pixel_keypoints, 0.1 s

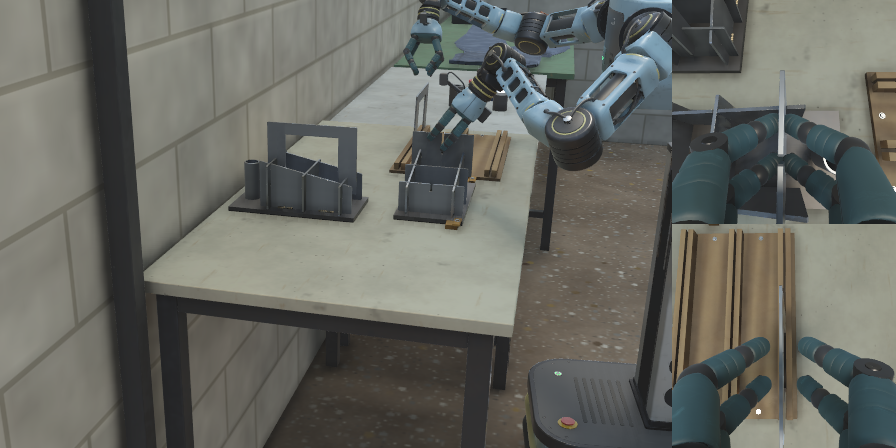R 233 -418 2294, -12 98 -13, -97 -9 23, 21, tips 19 -19 131, 19 19 131, -19 19 131, -19 -19 131. L 228 -186 1896, -59 71 38, 24 -29 93, 0, tips 18 5 130, 19 -8 130, -19 -8 129, -19 6 128. Base. Camera 597, 1 -94 -35

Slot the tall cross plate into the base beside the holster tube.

R590204500594268500576267500i500500500m500500500 L636327504601388504600391504t500479487i500535474m500531479r500472480 B500500500
